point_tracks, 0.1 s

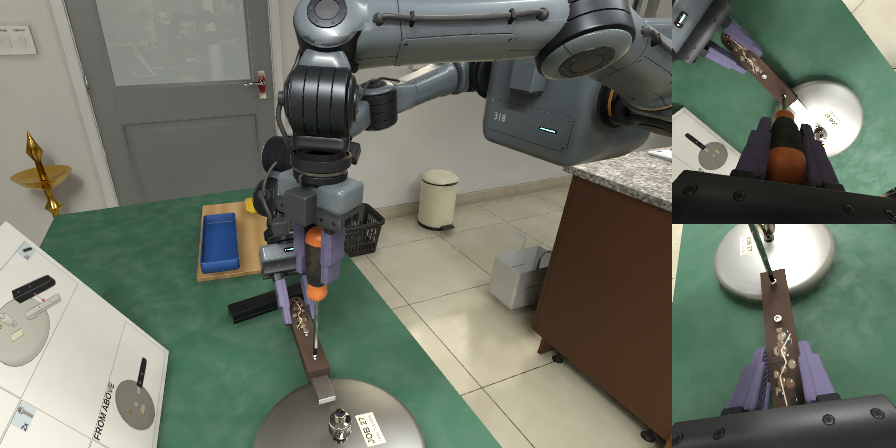R -60 151 682, 22 94 -28, -95 14 -27, 33. L -24 55 532, -4 90 44, 81 29 -51, 30. Base. Camera 499, 0 -89 -45
0: (285.4, 245.4, 0.715)
1: (313.9, 311.1, 0.689)
2: (283.0, 317.4, 0.674)
10: (319.2, 177.7, 0.480)
11: (332.3, 272.1, 0.519)
12: (302.1, 259.0, 0.545)
base: (0.000, 0.000, 0.000)

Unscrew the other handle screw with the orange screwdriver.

0: (285.6, 245.4, 0.715)
1: (304.7, 312.9, 0.685)
2: (292.9, 315.3, 0.679)
10: (320.4, 176.0, 0.479)
11: (323.9, 266.7, 0.526)
12: (311.9, 261.2, 0.537)
